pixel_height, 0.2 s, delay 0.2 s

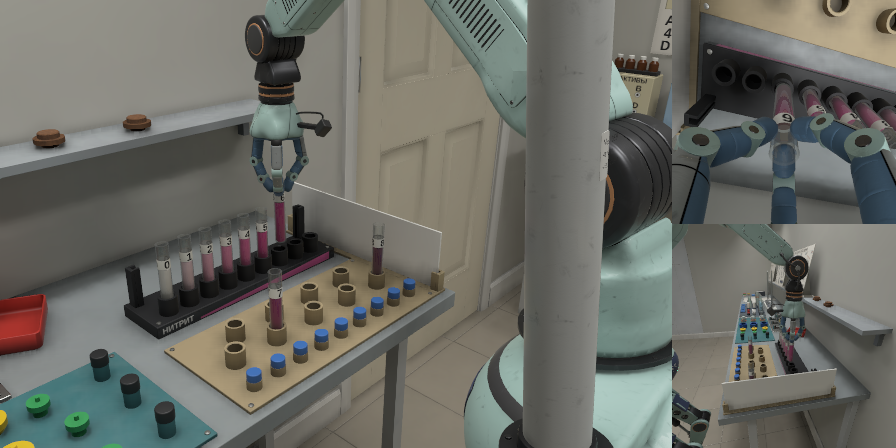R -96 376 1032, 0 100 -1, -85 0 -53, 13, tips 0 -14 146, 12 7 146, -13 8 146. Base. Camera 546, 0 40 92, 100 -1 0

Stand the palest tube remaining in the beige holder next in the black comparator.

R277184170501500500487t500518490i477487484m523486484 B500500500
